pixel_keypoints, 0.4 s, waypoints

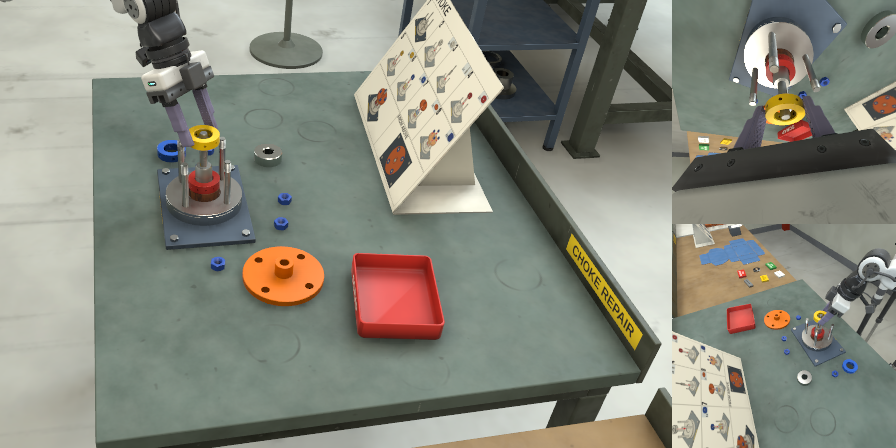R -229 -154 1345, 27 87 41, 53 -49 69, 52. Base. Camera 896, 10 -78 -62

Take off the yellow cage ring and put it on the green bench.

R326242440342364444366339441
